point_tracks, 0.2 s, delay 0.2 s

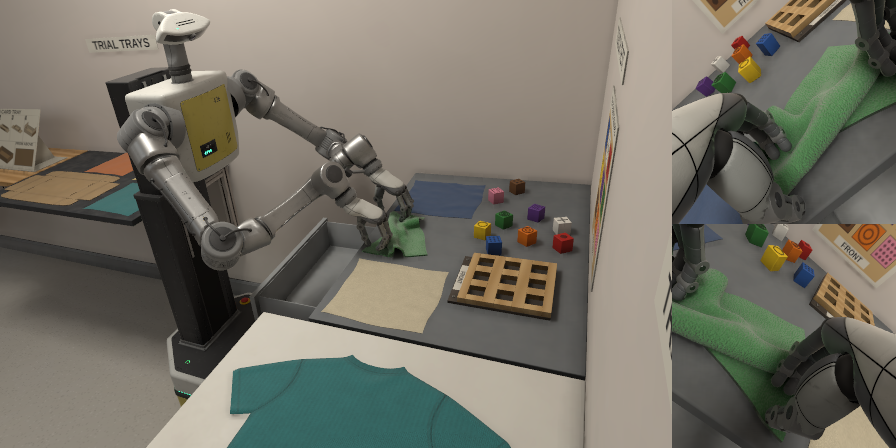R 111 52 1424, 12 88 46, 93 6 -36, 21, tips 15 32 135, 25 69 136, 7 69 136, -11 69 131. L 176 -28 1558, 11 88 46, -85 -16 51, 50, tips 13 -19 134, 25 -85 135, 6 -85 135, -11 -83 131. Base. Camera 1528, -11 -88 -47
0: (370.0, 203.7, 1.369)
1: (366.9, 240.7, 1.432)
2: (380.7, 241.8, 1.417)
3: (0.015, 0.032, 0.135)
4: (0.025, 0.069, 0.136)
5: (0.007, 0.069, 0.136)
6: (-0.011, 0.069, 0.131)
10: (388.7, 179.0, 1.503)
11: (381.2, 212.5, 1.576)
12: (401.4, 215.8, 1.541)
13: (0.013, -0.019, 0.134)
14: (0.025, -0.085, 0.135)
15: (0.006, -0.085, 0.135)
16: (-0.011, -0.083, 0.131)
base: (0.000, 0.000, 0.000)

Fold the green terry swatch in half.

0: (370.0, 203.8, 1.369)
1: (367.1, 240.8, 1.431)
2: (380.6, 241.8, 1.417)
10: (388.8, 179.1, 1.502)
11: (381.4, 212.6, 1.576)
12: (401.3, 215.9, 1.541)
13: (0.014, -0.018, 0.134)
14: (0.025, -0.084, 0.136)
15: (0.007, -0.083, 0.136)
